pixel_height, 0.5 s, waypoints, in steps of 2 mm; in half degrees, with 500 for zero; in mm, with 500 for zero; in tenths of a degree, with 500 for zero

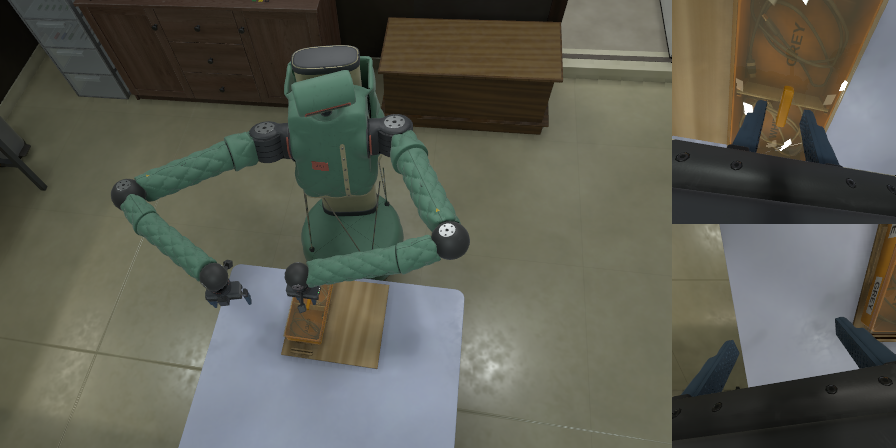R -553 1705 724, 0 100 0, 100 0 5, 110. L -304 1794 757, 0 100 0, -98 0 18, 39. Base. Camera 1889, -10 85 51, 99 11 0

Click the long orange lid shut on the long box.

R231301092 L317288099
